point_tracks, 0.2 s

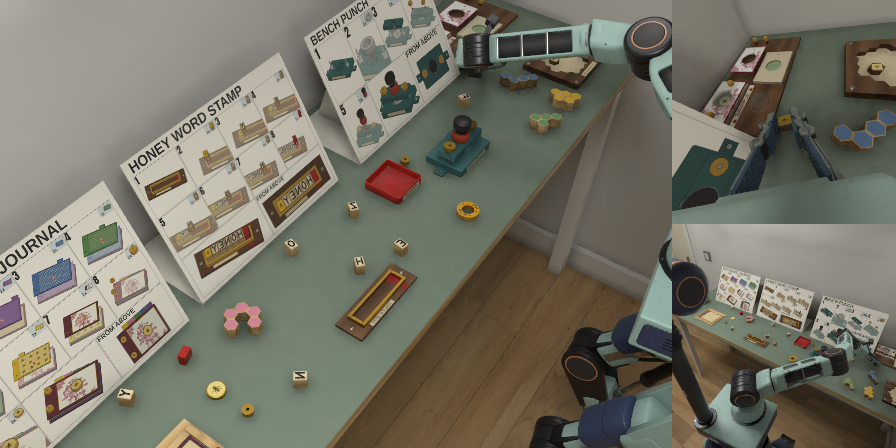R 344 -402 1968, 16 -13 98, 98 15 -13, 23. Base. Camera 1175, 1 -69 -72
0: (476.2, 55.3, 1.850)
1: (466.6, 57.7, 1.970)
2: (484.2, 59.9, 1.965)
base: (0.000, 0.000, 0.000)

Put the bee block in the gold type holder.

0: (476.3, 54.9, 1.849)
1: (468.8, 57.6, 1.969)
2: (482.2, 59.3, 1.965)
